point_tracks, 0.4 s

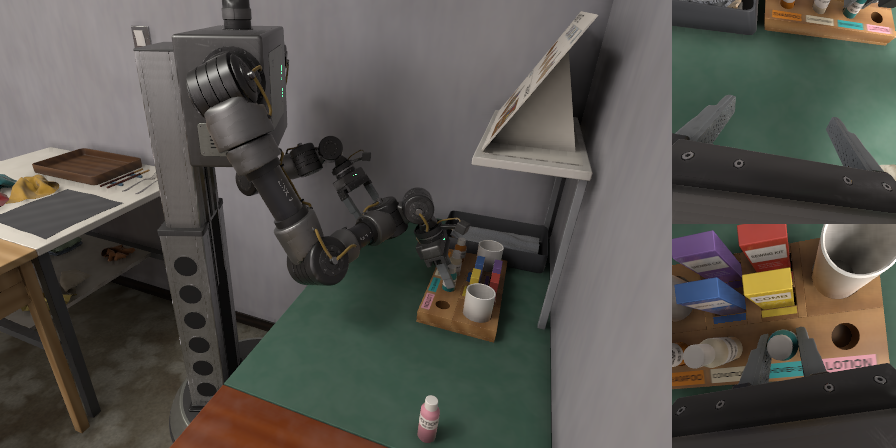R 283 136 1081, 43 86 27, -31 42 -85, 30. L 97 -43 1289, 54 84 2, -54 37 -75, 110. Base. Camera 668, 1 -89 -45
0: (431.1, 236.6, 1.049)
1: (450.3, 272.7, 1.103)
2: (448.5, 283.4, 1.060)
10: (345.9, 174.0, 1.286)
11: (356.7, 216.3, 1.240)
12: (378.2, 201.0, 1.338)
base: (0.000, 0.000, 0.000)

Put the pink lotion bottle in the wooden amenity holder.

0: (431.3, 236.0, 1.048)
1: (450.7, 270.5, 1.109)
2: (448.3, 284.6, 1.053)
10: (345.9, 174.0, 1.286)
11: (356.7, 216.3, 1.240)
12: (378.3, 201.0, 1.338)
